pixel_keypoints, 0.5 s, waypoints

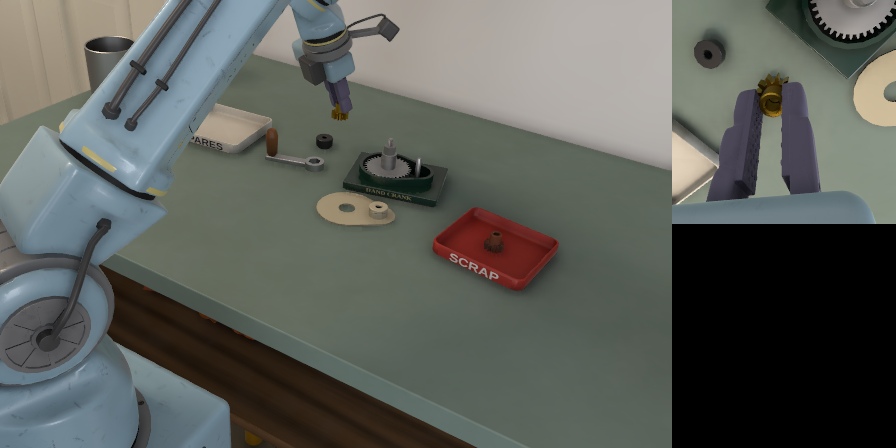R 11 -181 1013, 23 69 69, 55 49 -68, 14. Base. Camera 527, 6 -83 -55

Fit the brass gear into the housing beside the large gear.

R558240481575345472580354478 B500500500
